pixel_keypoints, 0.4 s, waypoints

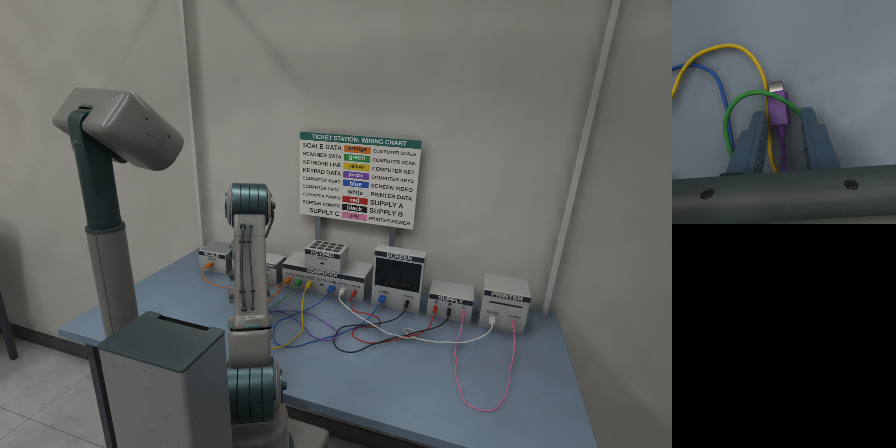R -240 294 1186, 17 97 -19, -98 19 7, 27. Base. Camera 701, 3 -94 -33

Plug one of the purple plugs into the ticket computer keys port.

R412590500422650500413653499 B500500500
